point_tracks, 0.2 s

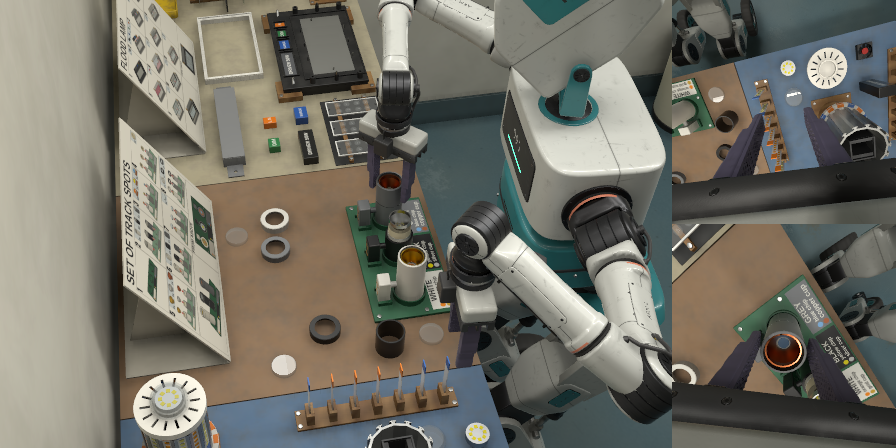R 109 -73 1855, 0 68 73, 82 42 -39, 64. L 191 182 1400, 0 67 74, 9 74 -67, 55. Base. Camera 1422, 0 -68 -74
0: (391.4, 143.2, 1.767)
1: (371.5, 178.8, 1.872)
2: (406.4, 195.4, 1.839)
10: (468.0, 293.3, 1.311)
11: (463.9, 362.0, 1.375)
12: (455.1, 321.8, 1.425)
base: (0.000, 0.000, 0.000)

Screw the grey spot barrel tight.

0: (391.2, 143.1, 1.767)
1: (373.1, 181.9, 1.865)
2: (404.4, 192.0, 1.846)
10: (467.9, 293.3, 1.311)
11: (463.8, 361.9, 1.375)
12: (455.1, 321.7, 1.425)
